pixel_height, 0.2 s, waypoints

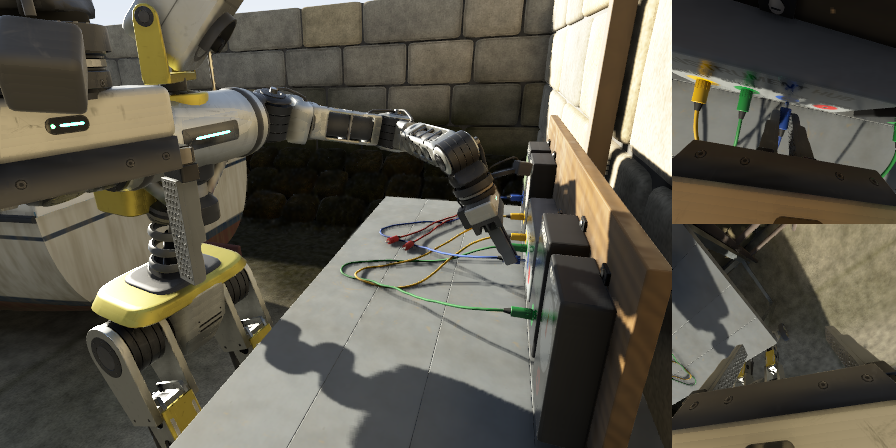R -148 130 222, 0 100 0, -66 0 -75, 110. L 298 339 689, 46 87 -18, -36 0 -93, 13. Base. Camera 422, -2 36 93, 100 4 0

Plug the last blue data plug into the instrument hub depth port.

R100299293 L515254083500500500487 B500500500
